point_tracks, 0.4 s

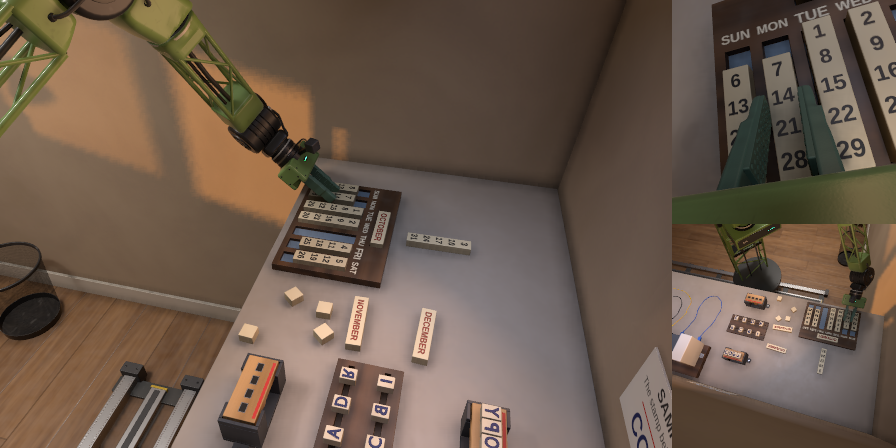R 0 -65 1127, 74 61 28, -24 62 -75, 25. Base. Camera 702, 0 -77 -64
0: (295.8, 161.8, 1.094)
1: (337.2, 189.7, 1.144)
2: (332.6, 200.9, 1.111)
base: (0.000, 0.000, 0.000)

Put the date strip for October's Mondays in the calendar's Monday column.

0: (295.8, 162.2, 1.095)
1: (337.6, 188.8, 1.149)
2: (332.0, 202.6, 1.108)
